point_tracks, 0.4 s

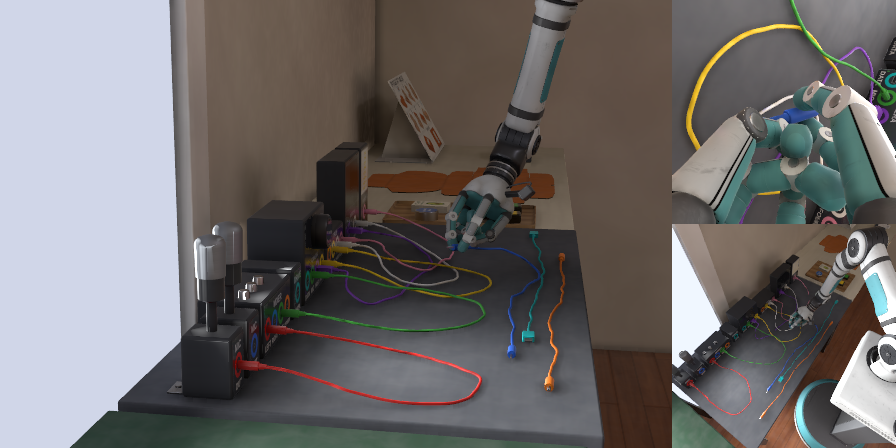R 234 45 1919, -45 83 -34, -86 -30 41, 18, tips 0 14 124, 22 -4 149, 10 15 148, 16 -11 104, 22 8 80. Base. Camera 519, 0 -98 -21
0: (489.4, 193.9, 1.959)
1: (472.5, 250.8, 1.911)
2: (453.6, 244.3, 1.926)
3: (0.000, 0.014, 0.124)
4: (0.022, -0.004, 0.149)
5: (0.010, 0.015, 0.148)
6: (0.016, -0.011, 0.104)
7: (0.022, 0.008, 0.080)
base: (0.000, 0.000, 0.000)

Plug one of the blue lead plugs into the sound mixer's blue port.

0: (483.3, 204.0, 1.873)
1: (470.2, 264.7, 1.820)
2: (445.8, 256.7, 1.837)
3: (0.000, 0.028, 0.100)
4: (0.014, 0.009, 0.144)
5: (0.013, 0.003, 0.144)
6: (0.012, -0.017, 0.094)
7: (0.020, 0.007, 0.094)
